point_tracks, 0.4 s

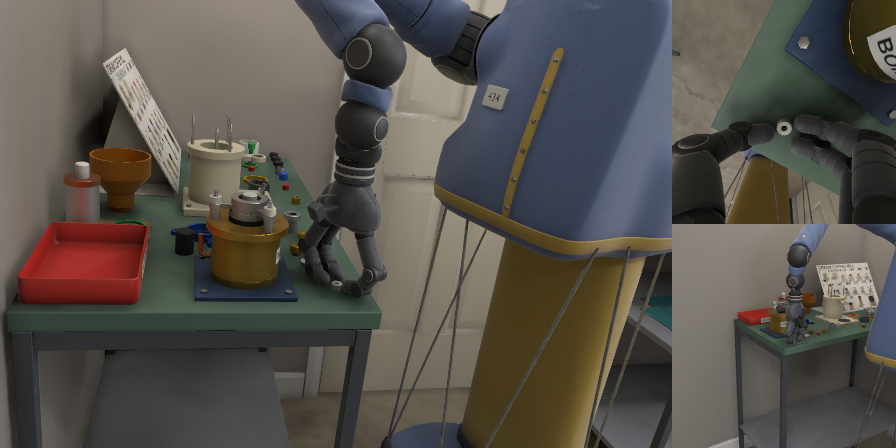R 5 101 926, -12 93 34, -68 -32 66, 20, tips 0 -23 158, 15 21 159, -15 18 159. Camera 400, 13 -94 -33
0: (347.6, 215.8, 0.886)
1: (346.8, 291.2, 0.913)
2: (329.5, 281.2, 0.940)
3: (0.000, -0.023, 0.158)
4: (0.015, 0.021, 0.159)
5: (-0.015, 0.018, 0.159)

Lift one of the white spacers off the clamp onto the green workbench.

0: (348.5, 208.6, 0.882)
1: (348.7, 285.0, 0.908)
2: (329.3, 274.1, 0.937)
3: (0.000, -0.025, 0.159)
4: (0.015, 0.024, 0.160)
5: (-0.015, 0.021, 0.160)
